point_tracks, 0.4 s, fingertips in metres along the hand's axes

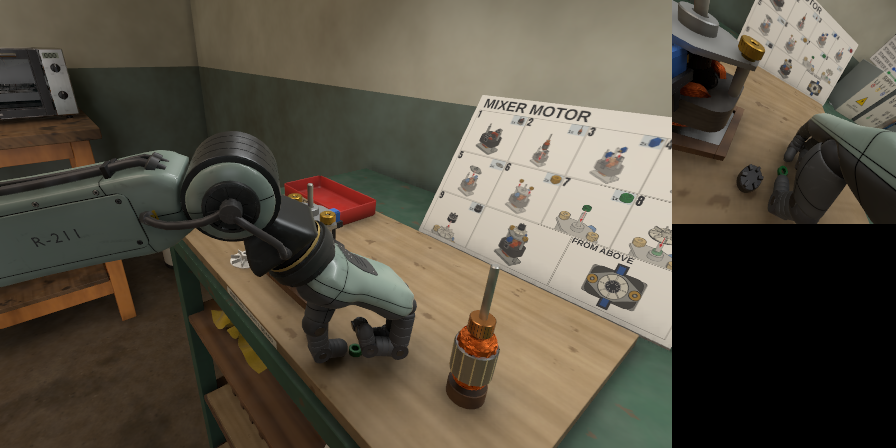R 27 154 443, -2 90 43, 95 -12 29, 13, tips 22 34 128, 23 79 131, 8 52 88, -13 49 78. Camera 350, 2 -90 -43
0: (362.1, 266.5, 0.392)
1: (344.2, 355.3, 0.438)
2: (369.9, 349.3, 0.448)
3 thumb: (0.022, 0.034, 0.128)
4 index: (0.023, 0.079, 0.131)
5 middle: (0.008, 0.052, 0.088)
6 ring: (-0.013, 0.049, 0.078)

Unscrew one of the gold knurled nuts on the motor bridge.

0: (362.6, 258.8, 0.387)
1: (344.6, 349.2, 0.434)
2: (370.4, 343.3, 0.444)
5 middle: (0.008, 0.052, 0.089)
6 ring: (-0.013, 0.048, 0.080)
